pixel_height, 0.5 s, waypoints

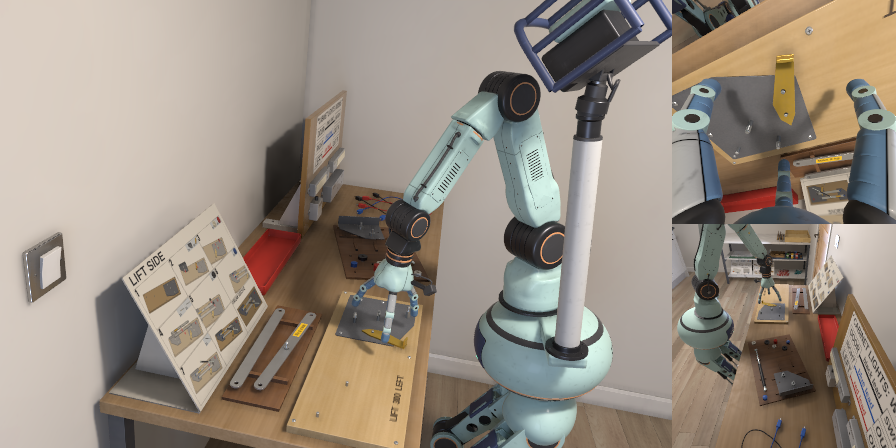R 180 706 1190, -7 100 5, -89 -4 -45, 142, tips 0 -82 146, 71 41 147, -71 41 147. Base. Camera 784, 3 38 93, 100 -9 0

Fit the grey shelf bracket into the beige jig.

R382296092498522501473t500516500i484490500m515491500 B500500500
